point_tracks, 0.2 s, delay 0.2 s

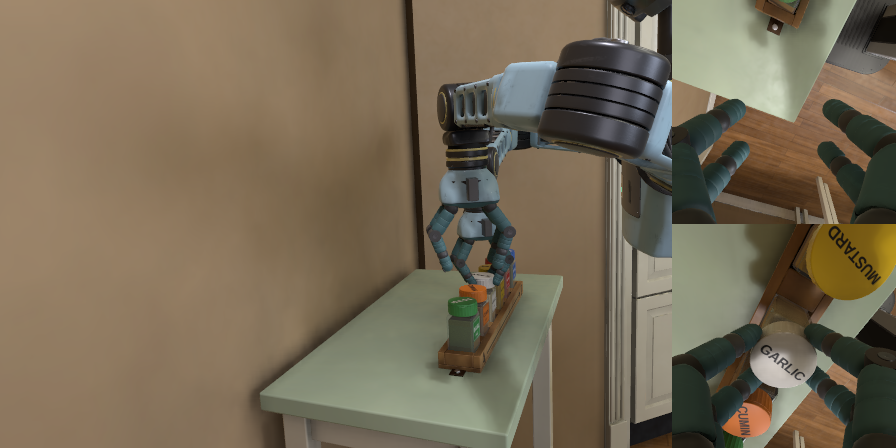R 286 104 1121, 7 98 17, 100 -8 4, 29, tips 19 -23 130, 19 22 130, -19 22 130, -19 -23 130. L 198 51 845, 7 98 17, 99 -6 -8, 55, tips 19 36 131, 19 -36 131, -19 -36 131, -19 36 131. Base. Camera 420, -7 -98 -17
0: (478.7, 216.0, 1.101)
1: (468.3, 277.3, 1.120)
2: (492.8, 275.2, 1.122)
3: (0.019, -0.023, 0.130)
4: (0.019, 0.022, 0.130)
5: (-0.019, 0.022, 0.130)
6: (-0.019, -0.023, 0.130)
10: (466.6, 176.3, 0.825)
11: (495.2, 255.9, 0.841)
12: (443.6, 258.6, 0.848)
13: (0.019, 0.036, 0.131)
14: (0.019, -0.036, 0.131)
15: (-0.019, -0.036, 0.131)
16: (-0.019, 0.036, 0.131)
base: (0.000, 0.000, 0.000)

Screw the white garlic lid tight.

0: (478.1, 217.3, 1.102)
1: (474.0, 275.9, 1.137)
2: (486.7, 279.1, 1.108)
3: (0.018, -0.009, 0.126)
4: (0.019, 0.001, 0.122)
5: (-0.019, 0.000, 0.122)
6: (-0.019, 0.000, 0.121)
10: (466.3, 176.2, 0.825)
11: (495.0, 255.8, 0.842)
12: (443.3, 258.5, 0.848)
